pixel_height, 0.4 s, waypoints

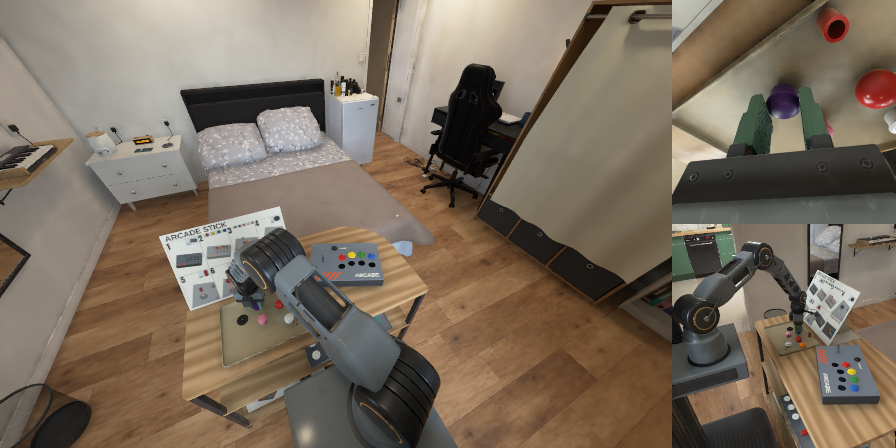R -299 781 419, 0 100 -1, 100 0 3, 30. Base. Camera 817, 0 67 74, 100 0 0

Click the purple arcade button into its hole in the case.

R255302034500500500470 B500500500
